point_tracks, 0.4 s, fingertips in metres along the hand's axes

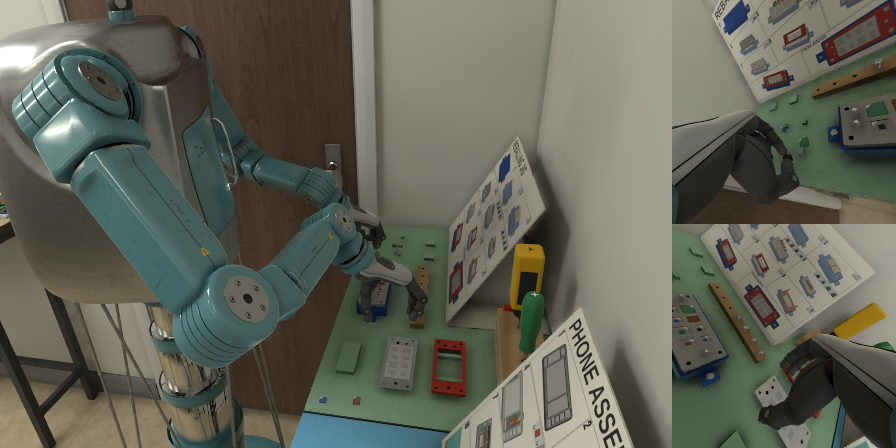R 100 165 895, 5 89 45, 99 -10 8, 64, tips 15 7 124, 21 86 125, 4 86 125. L 75 70 1190, 8 89 46, -90 26 -36, 3, tips 18 -34 106, 19 -58 108, 6 -45 65. Base. Camera 624, -6 -89 -45
0: (388.8, 256.1, 0.841)
1: (366.7, 314.9, 0.891)
2: (411.4, 309.5, 0.898)
3 thumb: (0.015, 0.007, 0.124)
4 index: (0.021, 0.086, 0.125)
5 middle: (0.004, 0.086, 0.125)
10: (362.9, 207.4, 1.136)
11: (361.3, 252.8, 1.186)
12: (369.4, 250.1, 1.194)
13 thumb: (0.018, -0.034, 0.106)
14 index: (0.019, -0.058, 0.108)
15 middle: (0.006, -0.045, 0.065)
base: (0.000, 0.000, 0.000)

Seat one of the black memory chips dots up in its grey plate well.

0: (388.7, 256.0, 0.842)
1: (366.6, 314.8, 0.892)
2: (411.4, 309.4, 0.899)
3 thumb: (0.015, 0.006, 0.124)
10: (362.9, 206.6, 1.130)
11: (362.0, 252.3, 1.180)
12: (368.3, 249.4, 1.190)
13 thumb: (0.018, -0.035, 0.105)
14 index: (0.019, -0.055, 0.106)
